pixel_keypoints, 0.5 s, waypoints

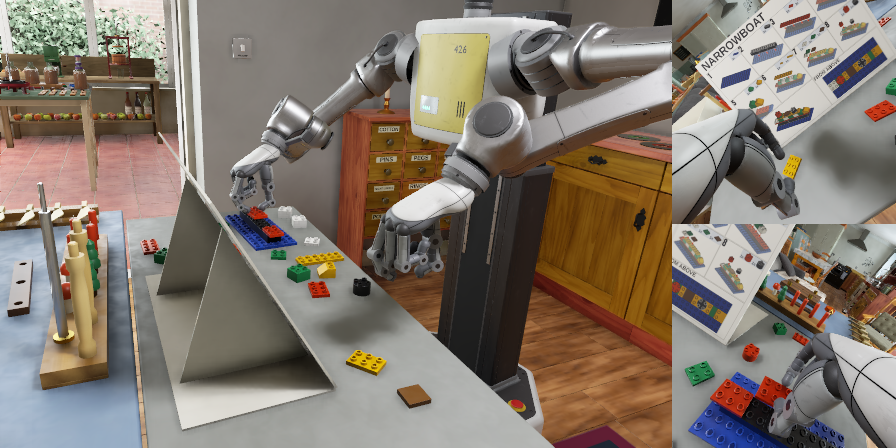R -181 -30 1113, 3 98 20, -86 12 -50, 9, tips 17 33 123, 18 69 124, 7 48 68, -11 47 61. L 99 74 705, -5 94 33, 93 -8 35, 16, tips 16 -28 122, 17 -73 124, 7 -47 80, -11 -44 71. Base. Camera 414, 5 -94 -33

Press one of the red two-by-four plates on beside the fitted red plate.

R424403514431481513423482518t500507498i501494497m500500500r500500499 L577455500577575499558579501t499500500i500500500m500500500r500500500 B500500500
